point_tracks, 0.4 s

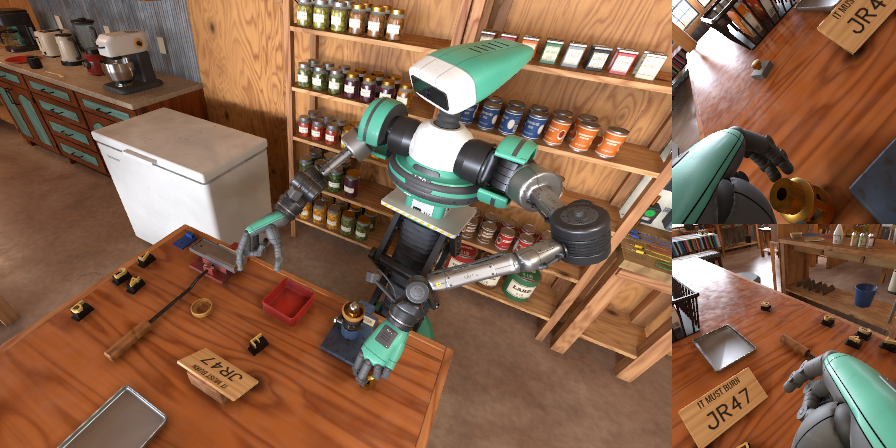R -183 99 792, -3 100 0, -100 -3 -6, 48, tips 15 4 125, 15 90 126, 6 43 74, -10 40 66, -21 39 60. L 79 328 762, -6 79 61, 67 -42 61, 46, tips 15 -16 124, 24 -77 125, 6 -77 125, -10 -40 65, -21 -39 58. Base. Camera 794, 6 -78 -62
0: (259.6, 214.3, 0.792)
1: (272.5, 265.0, 0.794)
2: (243.8, 264.4, 0.790)
3: (0.015, 0.004, 0.125)
4: (0.015, 0.090, 0.126)
5: (0.006, 0.043, 0.074)
6: (-0.010, 0.040, 0.066)
7: (-0.021, 0.039, 0.060)
10: (376.5, 335.3, 0.689)
11: (378.1, 356.4, 0.782)
12: (360.5, 376.0, 0.742)
13: (0.015, -0.016, 0.124)
14: (0.024, -0.077, 0.125)
15: (0.006, -0.077, 0.125)
16: (-0.010, -0.040, 0.065)
17: (-0.021, -0.039, 0.058)
base: (0.000, 0.000, 0.000)

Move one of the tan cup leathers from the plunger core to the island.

0: (269.7, 216.8, 0.798)
1: (284.6, 266.4, 0.802)
2: (255.7, 267.0, 0.795)
3: (0.015, 0.003, 0.125)
6: (-0.010, 0.040, 0.067)
10: (378.2, 330.9, 0.677)
11: (379.4, 353.0, 0.770)
12: (361.8, 372.6, 0.730)
17: (-0.021, -0.039, 0.059)
